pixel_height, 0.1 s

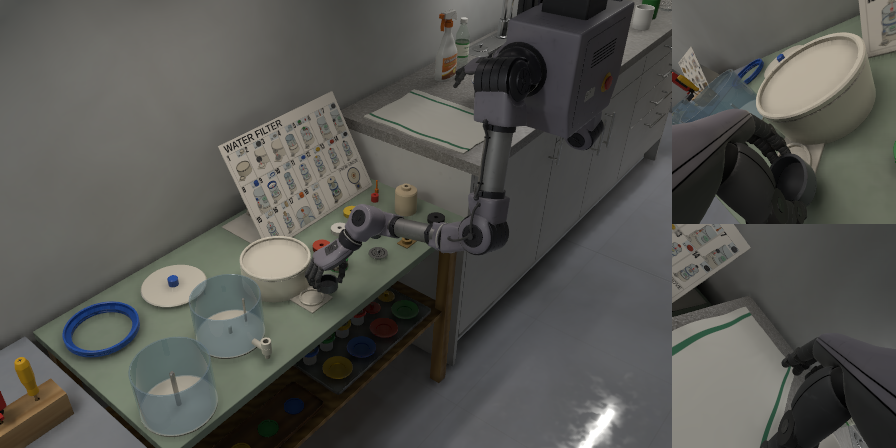R 425 929 2098, 2 95 32, -78 -18 60, 96, tips 15 -12 123, 26 105 124, 5 106 125, -16 106 122, -40 102 103. L -55 1185 1441, -1 100 -1, 99 1 14, 51, tips 15 -15 124, 24 -80 125, 5 -81 125, -13 -75 122, -34 -75 110. Base. Camera 1245, -2 57 82, 100 3 0

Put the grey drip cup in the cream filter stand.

R471089315 L314284052501475500485t502480497i499514498m500508499r500500500l500500500 B500500500
